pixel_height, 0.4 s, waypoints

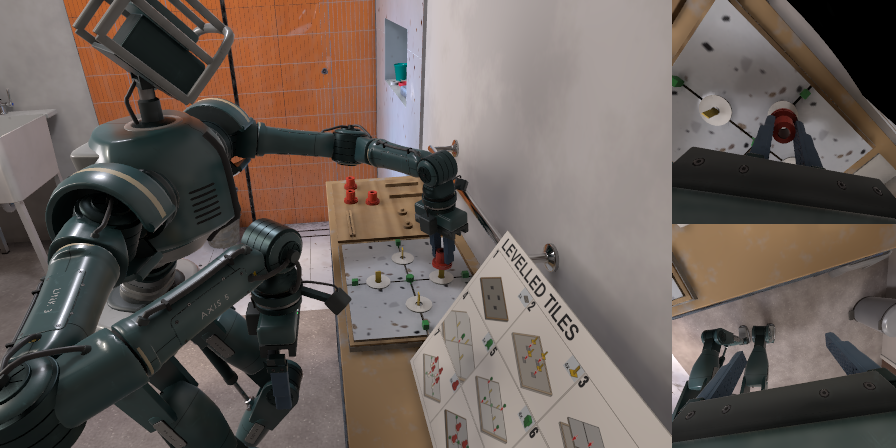R -98 507 520, -1 100 0, 1 0 -100, 110. L 207 549 888, 12 99 7, 54 -1 -84, 26. Base. Camera 635, -2 46 89, 100 5 0

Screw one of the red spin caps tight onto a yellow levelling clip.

L442257075500500500491 B500500500
